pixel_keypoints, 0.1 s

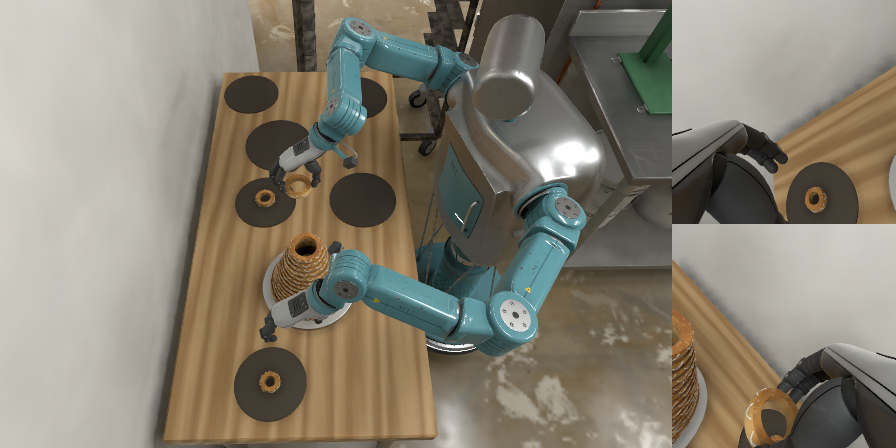R -88 -92 1079, -2 54 84, -99 10 -9, 57, tips 15 11 124, 22 83 125, 4 84 125. L -82 204 929, 0 54 84, 96 -24 16, 80, tips 15 1 124, 21 -94 125, 4 -94 125. Base. Camera 1976, 1 -54 -84

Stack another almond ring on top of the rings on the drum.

R467408457482457461455463460t501514499i500492499m500495499 L454615500483639500433660499t500500500i500499500m500500500 B500500500
